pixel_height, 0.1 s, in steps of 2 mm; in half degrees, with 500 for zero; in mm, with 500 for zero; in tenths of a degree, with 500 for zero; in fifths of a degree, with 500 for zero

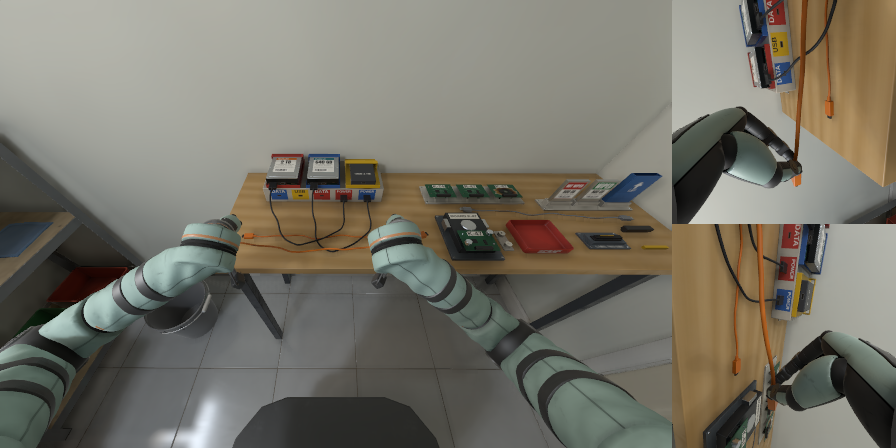R 175 403 324, 69 69 22, -30 0 95, 0, tips 13 33 104, 14 47 105, 5 37 56. L -272 404 325, -69 69 23, -31 0 -95, 0, tips 13 -33 104, 14 -47 105, 6 -37 57. Base. Head 0 40. Camera 1348, 0 74 67, 100 0 0

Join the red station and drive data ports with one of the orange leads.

R413223488500495499500t501508497i501492497m500500498 L217223488500504501500t500493498i501507498m500500498 B500500500
